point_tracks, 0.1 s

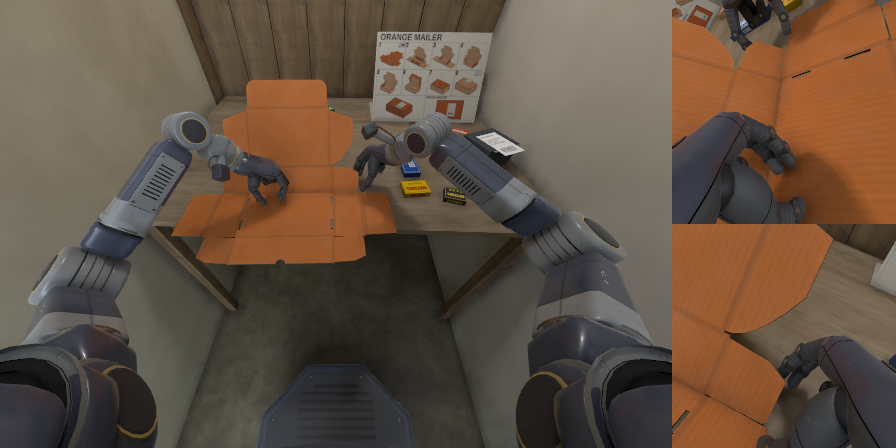R 71 -128 639, -37 63 68, -12 -76 64, 57, tips 15 11 124, 24 83 125, 7 83 125, -10 40 66, -21 39 59. L -173 -71 606, 0 65 76, -87 37 -31, 30, tips 15 -24 124, 23 -68 125, 6 -69 125, -10 -41 66, -21 -39 59. Base. Head 0 50. Camera 444, 0 -64 -77
0: (381.6, 141.1, 0.557)
1: (362.5, 186.9, 0.614)
2: (357.4, 169.9, 0.664)
3: (0.015, 0.011, 0.124)
4: (0.024, 0.083, 0.125)
5: (0.007, 0.083, 0.125)
6: (-0.010, 0.040, 0.066)
7: (-0.021, 0.039, 0.059)
10: (259.6, 158.1, 0.514)
11: (262.0, 199.7, 0.598)
12: (279.7, 193.6, 0.614)
13: (0.015, -0.024, 0.124)
14: (0.023, -0.068, 0.125)
15: (0.006, -0.069, 0.125)
16: (-0.010, -0.041, 0.066)
17: (-0.021, -0.039, 0.059)
base: (0.000, 0.000, 0.000)
head: (0.001, 0.870)

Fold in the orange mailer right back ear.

0: (379.0, 141.7, 0.549)
1: (359.9, 188.1, 0.606)
2: (355.0, 170.7, 0.655)
4: (0.024, 0.082, 0.125)
5: (0.006, 0.082, 0.125)
6: (-0.011, 0.040, 0.066)
7: (-0.021, 0.039, 0.060)
10: (260.9, 163.5, 0.525)
11: (263.3, 203.6, 0.609)
12: (280.5, 197.4, 0.624)
13: (0.015, -0.024, 0.125)
